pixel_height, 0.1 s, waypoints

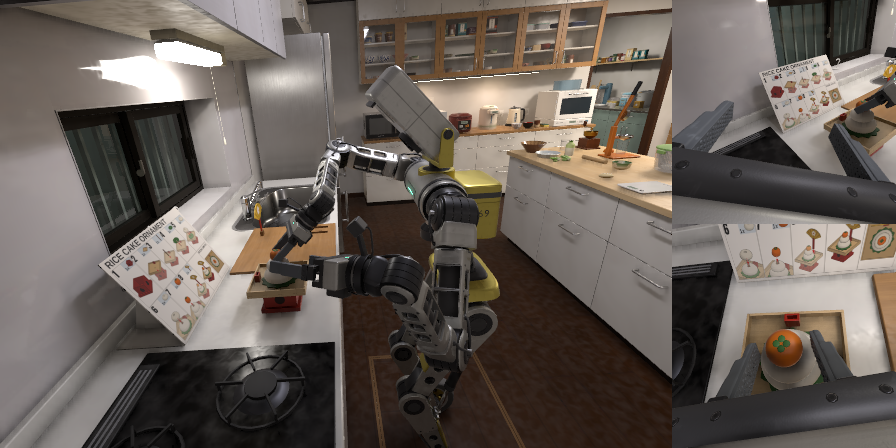R -210 450 890, -71 69 -15, -21 0 98, 58. L -96 305 555, -87 7 49, 48 37 80, 110. Base. Camera 622, -3 38 92, 100 7 0

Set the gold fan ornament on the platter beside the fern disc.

R286240202500499500500 L296262317500501500500
